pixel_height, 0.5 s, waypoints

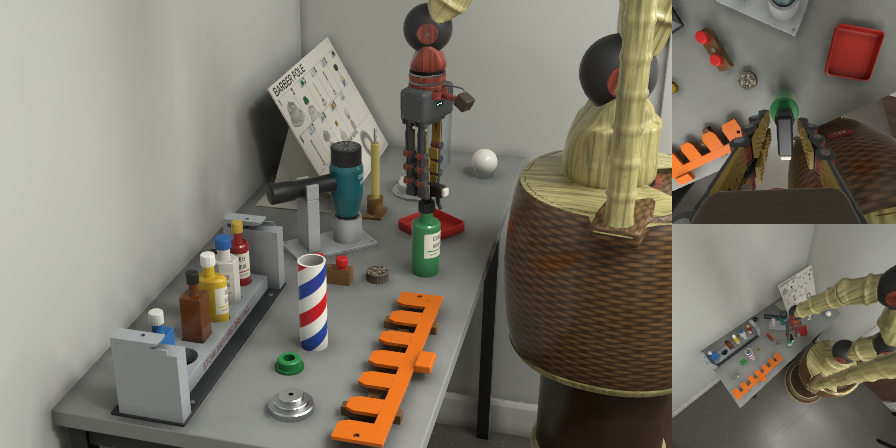R 148 694 1672, 1 100 0, 65 0 76, 36. Camera 874, -1 42 91, 100 2 0

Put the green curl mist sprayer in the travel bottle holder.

R426182177500502500464
